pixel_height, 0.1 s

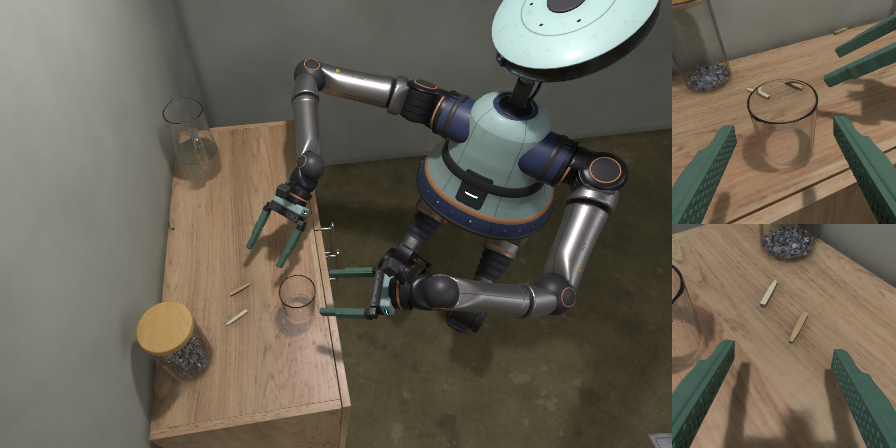R -156 845 536, -46 57 -68, -83 1 56, 80. L -2 805 414, -91 37 19, 20 0 98, 80. Camera 917, 1 80 59, 100 -1 0

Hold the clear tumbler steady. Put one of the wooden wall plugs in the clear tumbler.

R253258064500506500500 L330291112500500500500
